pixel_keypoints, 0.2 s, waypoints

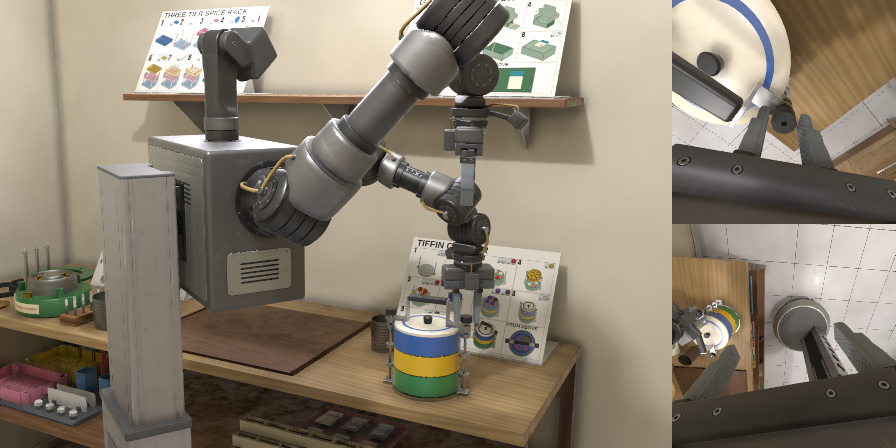R 236 -55 1340, 0 98 19, -20 19 -96, 110. L 296 212 1701, 1 98 19, 100 -2 5, 33. Camera 715, 0 -98 -19

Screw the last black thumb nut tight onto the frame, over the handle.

R632353500 L630561500637635508619641493
